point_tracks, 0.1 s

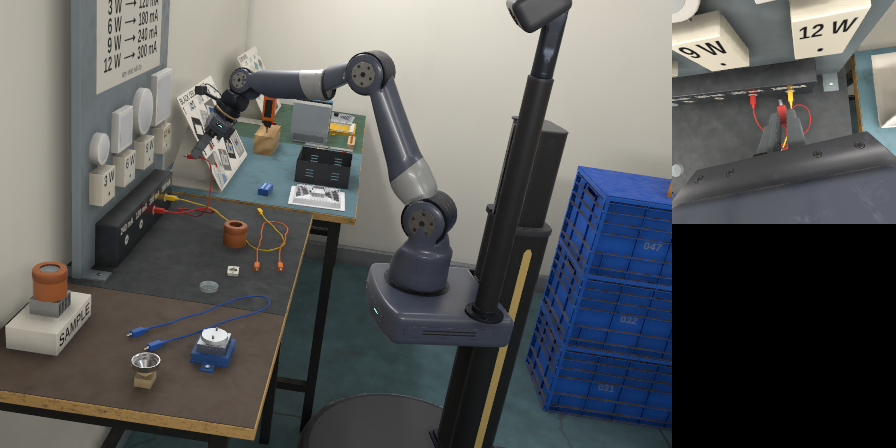R -363 -186 1787, -62 75 22, -13 -37 92, 11. Base. Camera 704, 13 -92 -36
0: (222.1, 114.9, 1.761)
1: (194.8, 153.1, 1.773)
2: (195.5, 149.7, 1.801)
base: (0.000, 0.000, 0.000)

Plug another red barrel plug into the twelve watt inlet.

0: (216.8, 109.6, 1.783)
1: (189.9, 145.6, 1.809)
2: (191.4, 143.6, 1.827)
